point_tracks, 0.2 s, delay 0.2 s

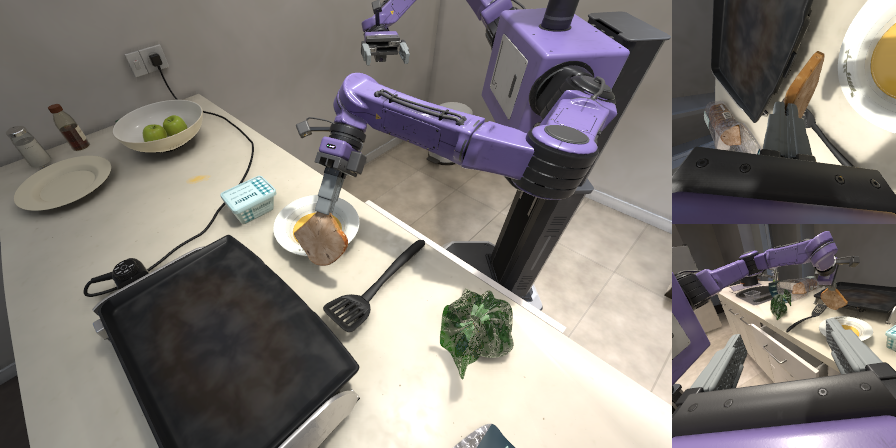R 141 -454 938, 8 75 -65, -100 6 -5, 94. L -21 -32 654, -30 95 8, 40 5 91, 2. Camera 622, -7 -70 -71
0: (379.1, 39.3, 1.017)
1: (406.9, 56.2, 0.941)
2: (365.7, 57.6, 0.935)
10: (342.7, 145.4, 0.644)
11: (326.4, 206.9, 0.665)
12: (321.3, 205.8, 0.644)

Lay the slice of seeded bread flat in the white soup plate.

0: (379.2, 39.3, 1.017)
1: (407.0, 56.1, 0.941)
2: (365.8, 57.5, 0.935)
10: (330.0, 129.5, 0.696)
11: (308.2, 183.9, 0.727)
12: (300.6, 181.3, 0.706)
